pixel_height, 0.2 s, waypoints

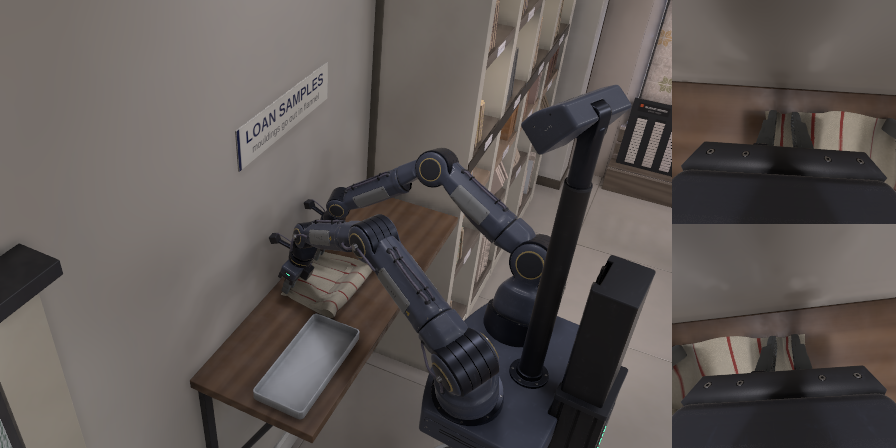R -29 1357 1676, -28 95 16, 49 0 87, 20. L -110 1357 1526, -28 95 15, 49 0 87, 20. Base. Camera 1373, 1 60 80, 100 -2 0

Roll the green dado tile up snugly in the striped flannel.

R317254012499500499490 L289285013499500499490 B500500500
